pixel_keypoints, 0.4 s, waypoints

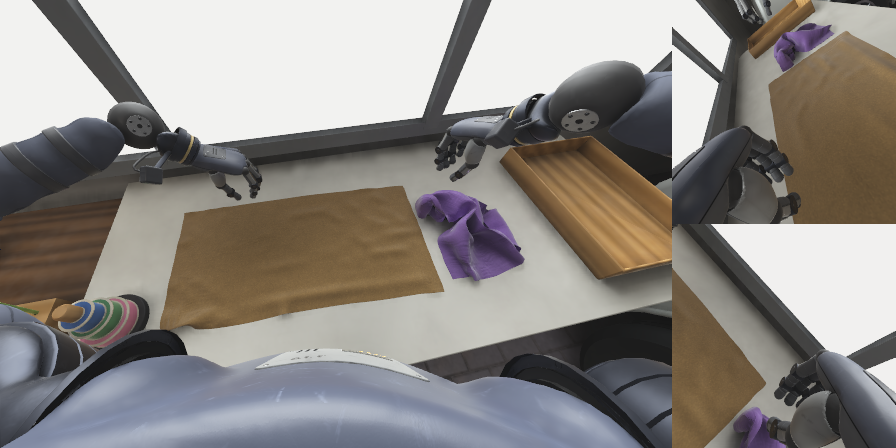R 238 -114 471, 0 53 85, -44 -76 48, 20, tips 15 29 125, 21 64 125, 4 64 125, -13 65 122, -27 67 110. L -222 -73 546, 4 55 84, -96 25 -12, 20, tips 15 -29 124, 21 -64 125, 4 -64 125, -13 -65 122, -28 -67 109. Base. Head 3 58. Camera 534, 0 -53 -85

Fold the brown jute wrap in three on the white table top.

R642338500619428496604408503t500500500i500500500m500500500l500500500 L396395495404455498424451498t500500500i500500500m500500500l500500500 B500500500
